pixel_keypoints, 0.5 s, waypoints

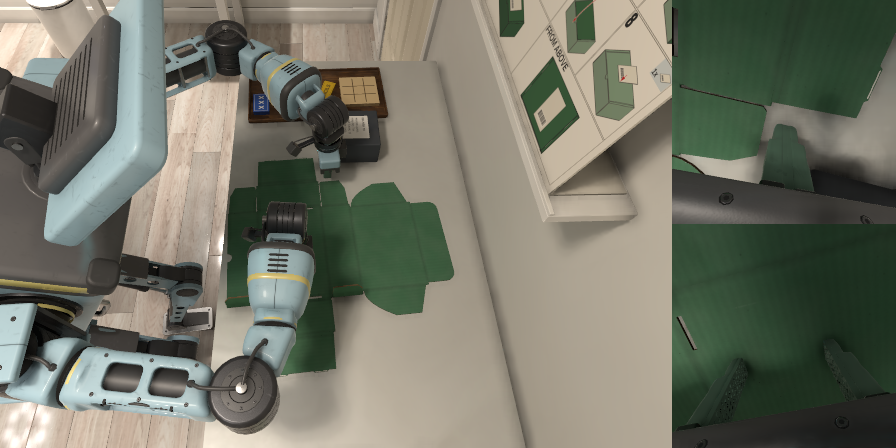R -96 94 955, -3 48 88, -11 -87 48, 75. L -23 -134 1087, -3 48 88, -13 -87 47, 0. Base. Camera 898, 3 -48 -87

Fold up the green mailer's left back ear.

R455531510460596508457535511 L492384490491424491492433491 B500500500
